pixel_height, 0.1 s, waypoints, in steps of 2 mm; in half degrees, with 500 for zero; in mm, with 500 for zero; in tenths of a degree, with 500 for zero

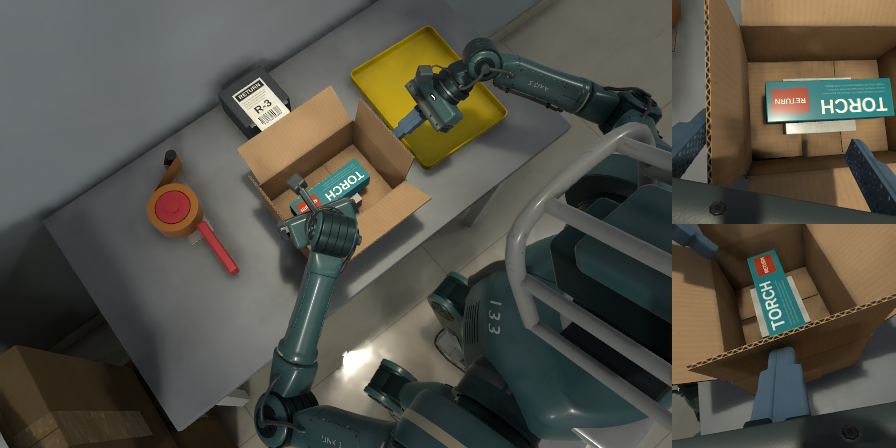R 113 992 515, -67 64 -37, -49 -1 87, 0. L -50 988 347, -19 87 45, 92 0 38, 110. Base. Camera 1906, -1 95 32, 100 1 0

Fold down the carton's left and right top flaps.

R376151450500500500501 L330202457501501500500 B501500500
